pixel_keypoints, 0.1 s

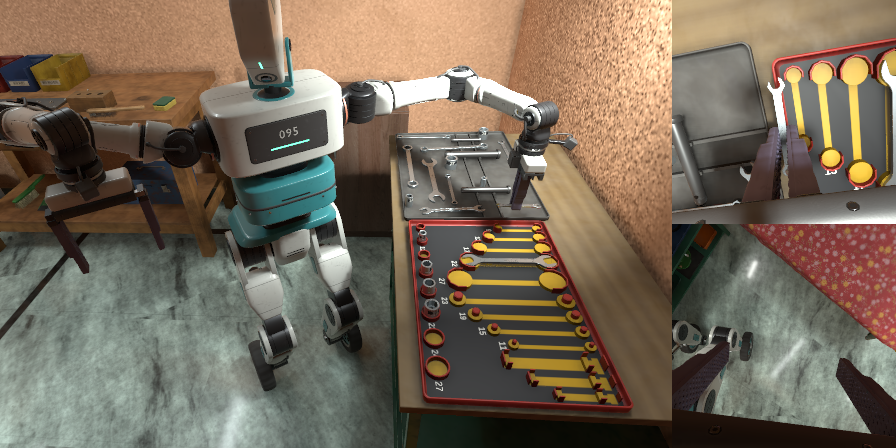R -415 57 810, 5 78 62, -90 31 -31, 128. L 496 -56 1149, 5 77 63, -10 63 -77, 8. Base. Camera 787, -5 -78 -63

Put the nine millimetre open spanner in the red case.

R263468500 L689430498680489500678482494 B500500500
